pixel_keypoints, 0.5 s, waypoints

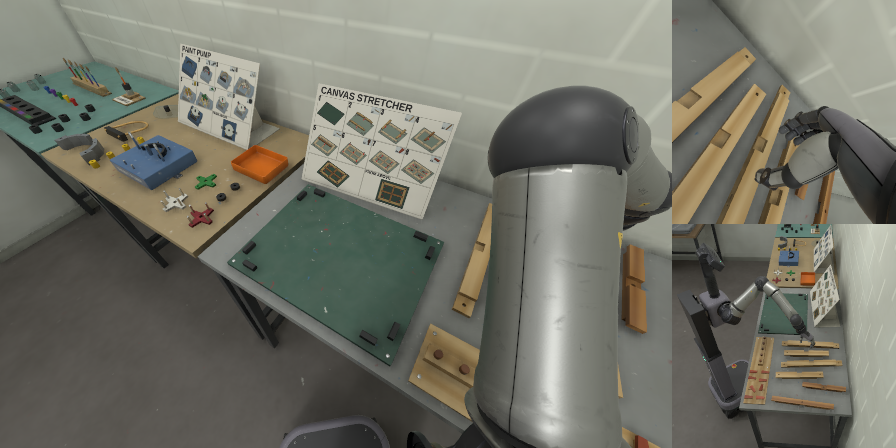R 467 42 543, -7 77 64, 68 -43 59, 53, tips 13 8 105, 18 73 106, 3 74 105, -10 77 102. Base. Head -8 49. Camera 586, 0 -65 -76

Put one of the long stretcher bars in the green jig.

R774490575710541627746550544t500495500i500503500m500501500r500499500 B500500500
